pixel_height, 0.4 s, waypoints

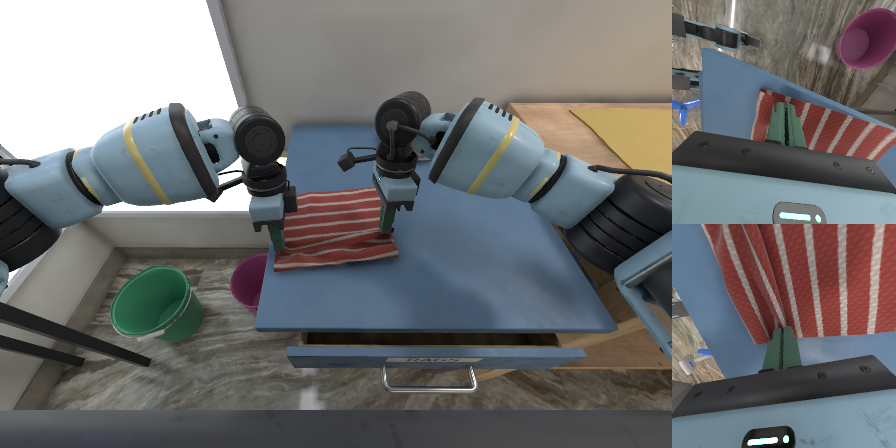R 99 417 322, -2 97 -25, -10 25 96, 2. L -110 419 282, 3 97 -25, -11 25 96, 2. Base. Head 0 52. Camera 570, 0 79 62, 100 0 0

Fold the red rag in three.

R383226145500500500503 L279242144500500500502 B500500500 E500498
